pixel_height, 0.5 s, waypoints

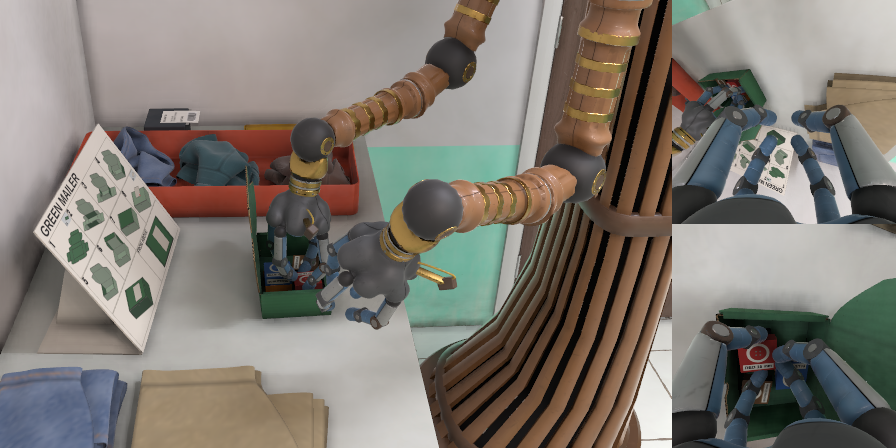R -74 919 1269, -16 97 -17, -83 -4 55, 29, tips 0 -46 180, 0 -8 168, -8 3 170, -51 0 179. L 30 779 1021, -40 83 40, 51 56 -65, 37, tips 0 29 179, 28 0 179, 0 -28 179, -28 0 179. Base. Camera 976, 1 53 85, 100 -2 0

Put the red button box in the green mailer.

R288274057500500500491t500497496i490508493m508488491r511495497 L343295198500500500501t500500500i500500500m500500500r500500500 B500500500
